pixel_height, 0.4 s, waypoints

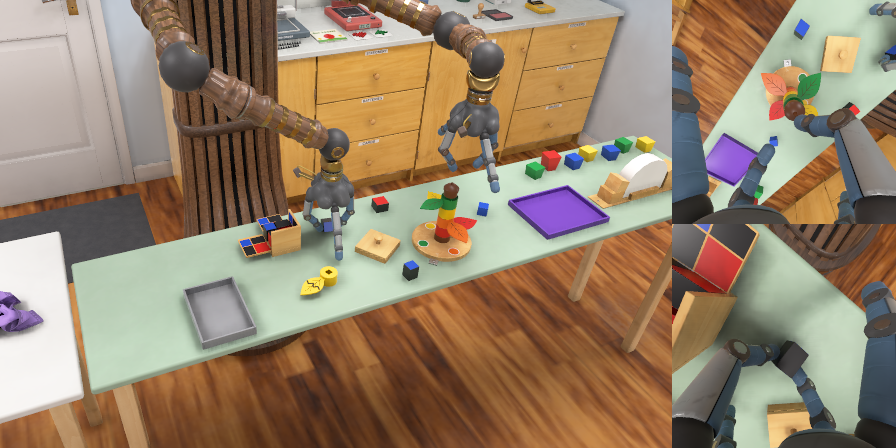R 21 1053 1366, -2 100 9, 97 0 24, 27, tips 0 -22 179, 132 0 168, 0 24 178, -132 0 168. L 373 814 1341, 0 100 -1, -95 0 -31, 47, tips 0 33 179, 146 0 157, 0 -33 178, -146 0 157. Base. Camera 1080, 3 61 79, 100 -4 0

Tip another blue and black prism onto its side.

R327227020496500499498i500500500m500500500r499500499 L464163267500500500499t500500500i500500500m500500500r500500500 B500500500
